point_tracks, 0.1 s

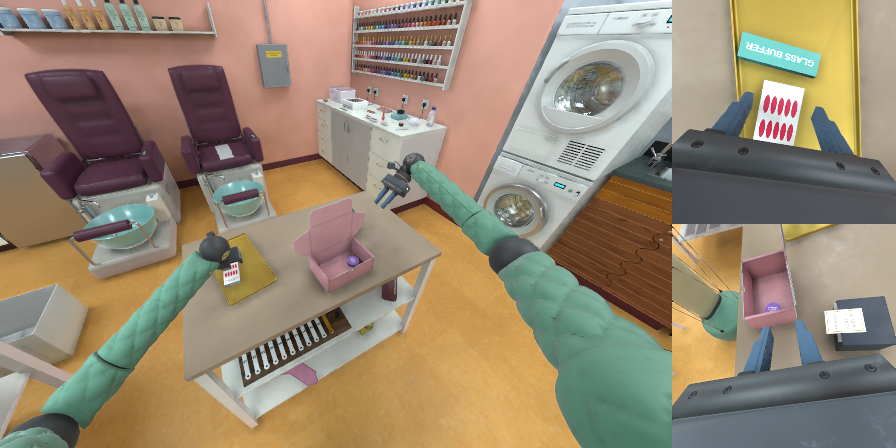R 184 -86 931, -64 76 8, -55 -53 65, 30. L -431 160 906, -21 38 90, 92 -25 31, 77. Base. Head -2 39. Camera 746, 0 -78 -63
0: (398.5, 179.8, 0.921)
1: (383.4, 205.2, 0.915)
2: (375.3, 199.5, 0.947)
10: (220.9, 255.1, 0.798)
11: (241.0, 259.0, 0.921)
12: (215.5, 266.2, 0.891)
base: (0.000, 0.000, 0.000)
head: (-0.033, 0.674)

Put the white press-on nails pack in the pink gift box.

0: (398.4, 179.8, 0.921)
1: (383.4, 205.2, 0.914)
2: (375.3, 199.5, 0.947)
10: (222.4, 258.0, 0.809)
11: (242.0, 261.4, 0.933)
12: (216.9, 268.6, 0.903)
head: (-0.032, 0.673)
